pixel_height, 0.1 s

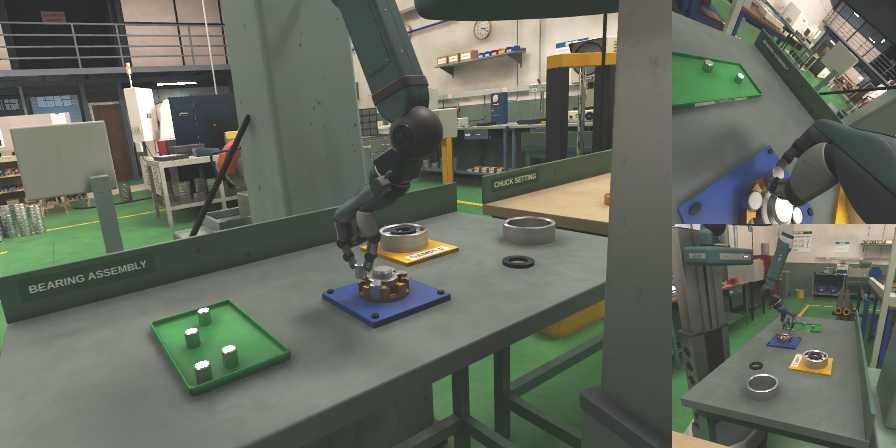R 17 242 734, 0 100 0, -75 0 66, 7, tips 15 31 124, 16 60 125, 7 45 62. Base. Camera 318, -2 23 97, 100 9 0

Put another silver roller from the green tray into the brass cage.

R360264071500500500493t501515495i502486495m500500500 B500500500
